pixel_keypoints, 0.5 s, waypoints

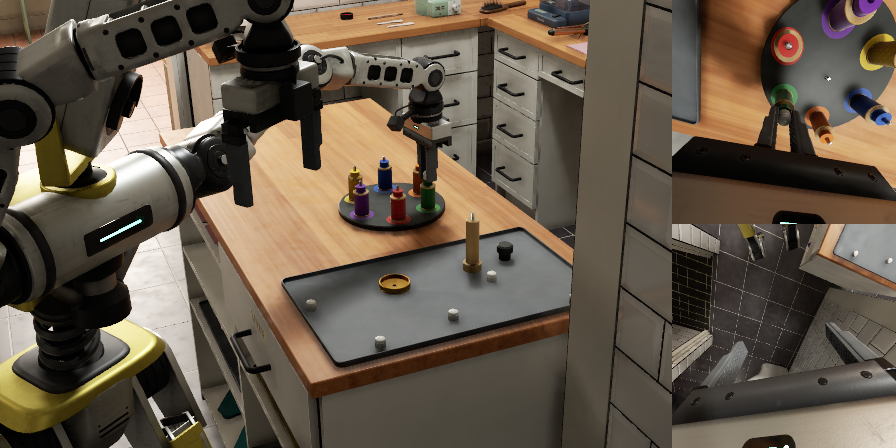R -65 -54 1083, 5 90 43, 60 -38 71, 110. L 187 -102 1946, 7 90 44, -46 -36 81, 17. Base. Camera 848, -5 -90 -43

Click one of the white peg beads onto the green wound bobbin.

R435274502405457501478399501 L589340500587421496593426503 B500500500
